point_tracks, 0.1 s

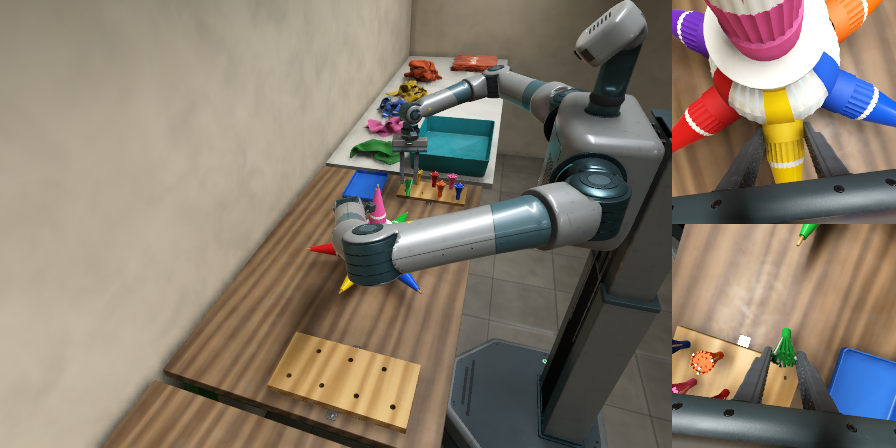R 283 -170 1615, 5 90 43, -98 -4 18, 37. L 81 133 1277, 18 65 74, 86 27 -44, 56. Base. Camera 930, -5 -81 -59
0: (408.5, 149.3, 1.563)
1: (415.0, 179.5, 1.609)
2: (400.2, 179.2, 1.620)
10: (355.9, 242.3, 1.188)
11: (372.4, 269.9, 1.260)
12: (350.7, 262.3, 1.293)
base: (0.000, 0.000, 0.000)

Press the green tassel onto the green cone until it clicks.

0: (398.2, 154.2, 1.607)
1: (403.5, 185.5, 1.606)
2: (389.4, 184.9, 1.616)
10: (367.4, 244.9, 1.174)
11: (380.9, 269.4, 1.258)
12: (358.6, 266.3, 1.275)
